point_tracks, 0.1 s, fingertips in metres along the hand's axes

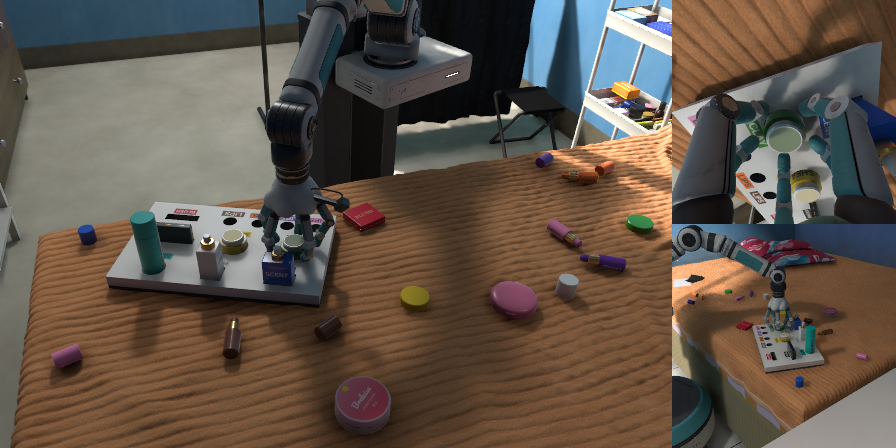R -79 36 1134, -2 81 59, -98 10 -16, 67, tips 0 -41 146, 39 -13 147, 24 34 147, -25 34 147, -39 -13 147. Base. Camera 1398, 1 -81 -59
0: (292.1, 189.2, 1.062)
1: (316.0, 239.2, 1.141)
2: (271.2, 243.9, 1.126)
3 thumb: (0.000, -0.041, 0.146)
4 index: (0.039, -0.013, 0.147)
5 middle: (0.024, 0.034, 0.147)
6 ring: (-0.025, 0.034, 0.147)
7 little: (-0.039, -0.013, 0.147)
base: (0.000, 0.000, 0.000)

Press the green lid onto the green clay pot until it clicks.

0: (292.7, 179.7, 1.049)
1: (316.7, 231.0, 1.128)
2: (271.5, 235.7, 1.113)
3 thumb: (0.000, -0.040, 0.146)
4 index: (0.040, -0.013, 0.147)
5 middle: (0.024, 0.033, 0.147)
7 little: (-0.040, -0.012, 0.147)
